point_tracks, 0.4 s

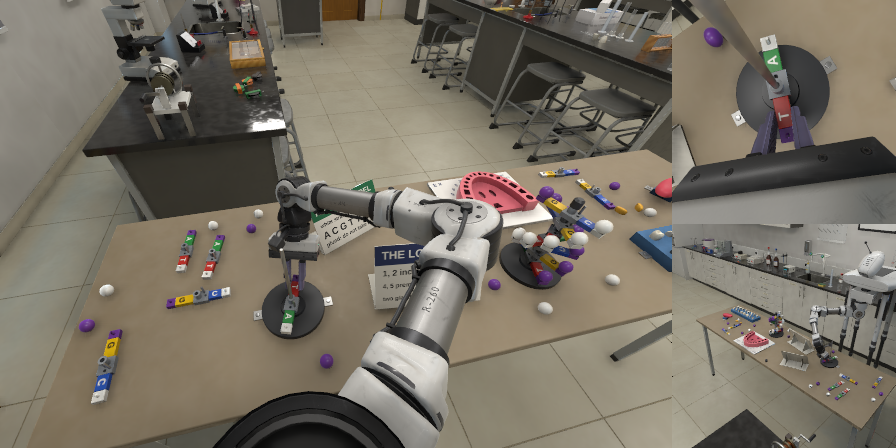R -99 144 710, -4 95 29, -100 -6 7, 20. Base. Head -13 46. Camera 654, 0 -70 -72
0: (293.8, 235.6, 0.675)
1: (302.2, 283.2, 0.709)
2: (285.7, 281.9, 0.712)
base: (0.000, 0.000, 0.000)
head: (-0.219, 0.801)

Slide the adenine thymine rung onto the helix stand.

0: (294.0, 237.5, 0.679)
1: (305.1, 285.1, 0.712)
2: (282.6, 283.1, 0.717)
head: (-0.218, 0.801)
